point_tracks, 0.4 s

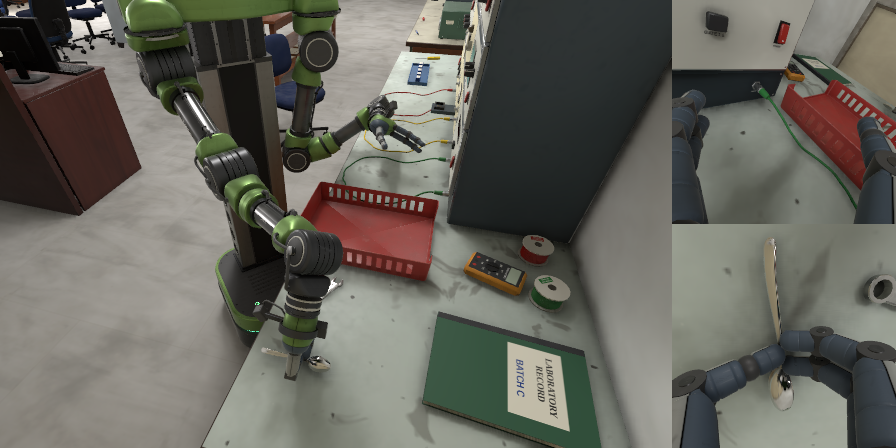R -70 257 706, -8 73 68, 21 -65 73, 0, tips 0 -8 129, 12 6 130, -12 5 130. L 202 -238 1123, 46 69 -56, -82 10 -56, 126, tips 0 75 145, 12 -74 147, -12 -74 147. Camera 664, 0 -77 -64
0: (299.5, 322.8, 0.624)
1: (297.0, 362.0, 0.698)
2: (300.0, 352.4, 0.713)
3: (0.000, -0.008, 0.129)
4: (0.012, 0.006, 0.130)
5: (-0.012, 0.005, 0.130)
10: (380.4, 123.5, 1.190)
11: (383.2, 144.5, 1.082)
12: (418.0, 145.3, 1.164)
13: (0.000, 0.075, 0.145)
14: (0.012, -0.074, 0.147)
15: (-0.012, -0.074, 0.147)

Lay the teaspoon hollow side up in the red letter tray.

0: (299.3, 321.1, 0.621)
1: (296.8, 360.6, 0.695)
2: (299.8, 351.0, 0.710)
3: (0.000, -0.005, 0.128)
4: (0.012, 0.004, 0.129)
5: (-0.012, 0.004, 0.129)
10: (380.4, 123.6, 1.190)
11: (383.3, 144.6, 1.082)
12: (418.0, 145.3, 1.164)
